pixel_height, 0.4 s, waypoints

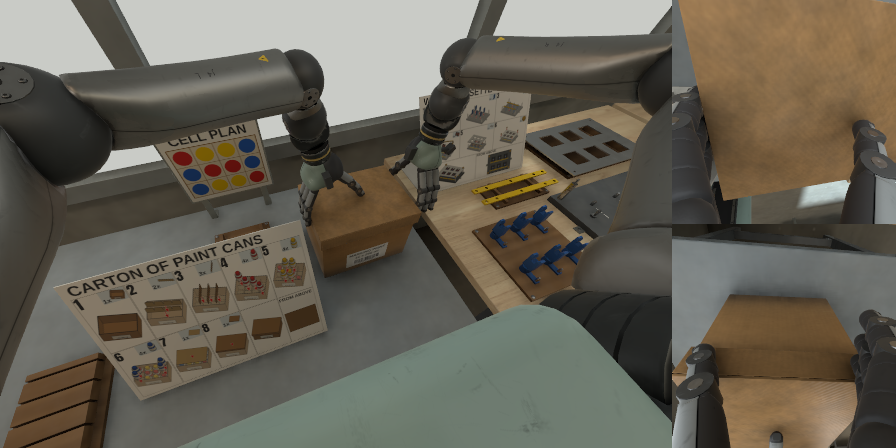R 193 488 495, -17 98 -12, 48 -2 -88, 126, tips 0 -76 145, 23 74 147, 0 74 147, -23 74 147. L -9 465 422, 20 98 3, 92 -19 35, 126, tips 0 76 145, 23 -74 147, 0 -74 146, -23 -74 147. Base. Camera 660, 0 79 61, 100 0 0

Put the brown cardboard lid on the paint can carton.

R404193152505500499499t500501500i500500500m500500500r500501500 L332209170504500499500i500502501m500502500r500503501 B500500500
